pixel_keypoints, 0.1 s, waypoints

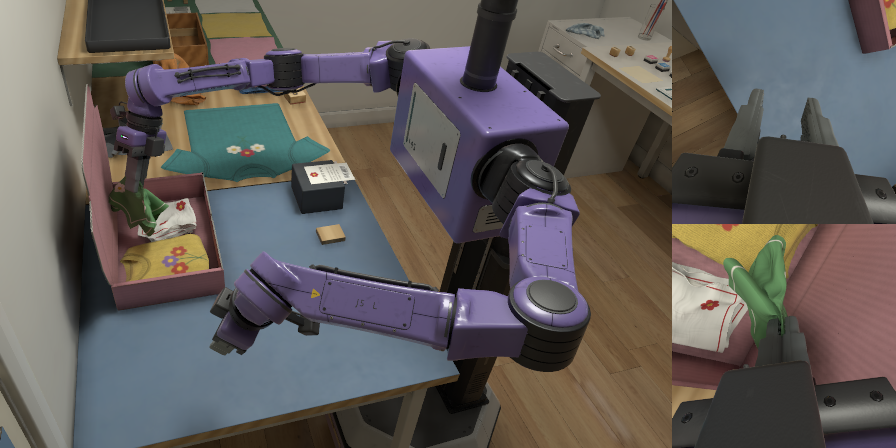R -425 -82 1187, -26 92 31, -40 19 -89, 5. L -170 171 880, -42 43 80, 32 -75 58, 39. Base. Camera 896, 7 -76 -64

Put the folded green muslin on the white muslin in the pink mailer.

R305364503300444500294446505 L415626500399637500383686500 B500500500
